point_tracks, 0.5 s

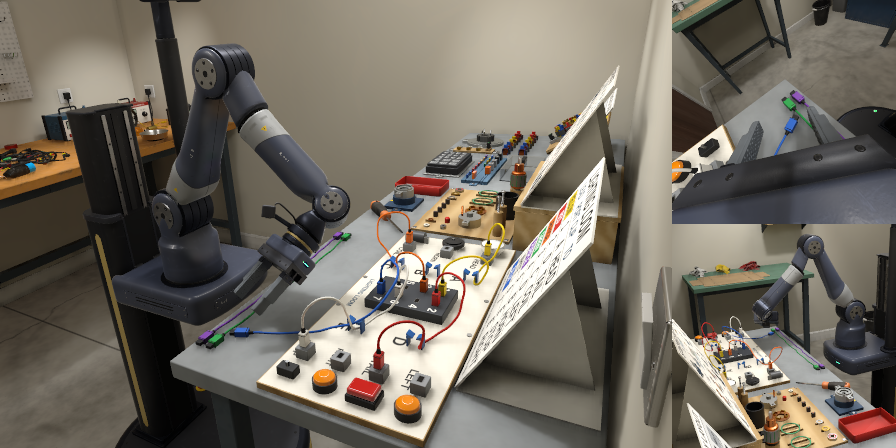R -153 134 882, -64 74 -20, -56 -27 78, 66. Base. Camera 511, -6 -93 -37
0: (293.8, 247.4, 0.906)
1: (260.1, 307.3, 0.849)
2: (239.9, 288.6, 0.916)
base: (0.000, 0.000, 0.000)

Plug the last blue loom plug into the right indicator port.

0: (297.5, 262.9, 0.882)
1: (248.9, 313.1, 0.864)
2: (245.7, 301.3, 0.902)
